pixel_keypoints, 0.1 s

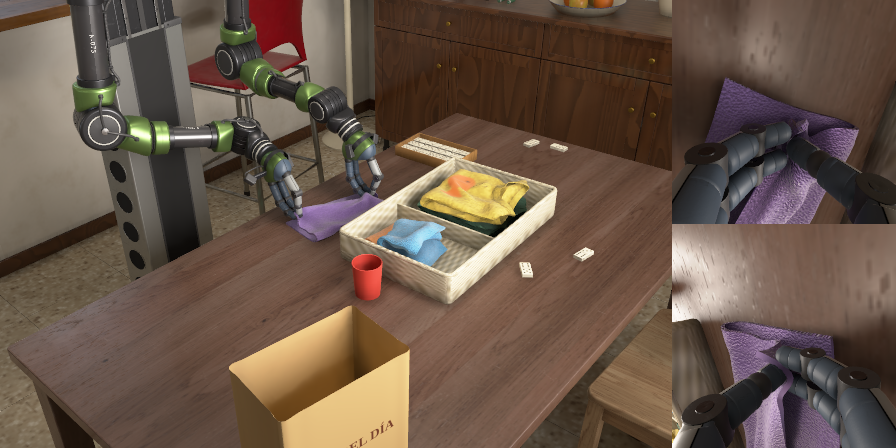R -93 -30 1680, 43 90 3, -49 21 84, 0, tips 0 -4 146, 12 3 146, -12 7 148. L 78 -82 1762, 20 92 34, 76 7 -64, 0, tips 0 11 144, 12 -4 146, -12 -4 146. Base. Camera 864, -4 -86 -51

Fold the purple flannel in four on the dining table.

R438413500462479500458482500t500532477i500477486m500474484 L522381499533450500527450500t500472483i500522487m500524486 B500500500
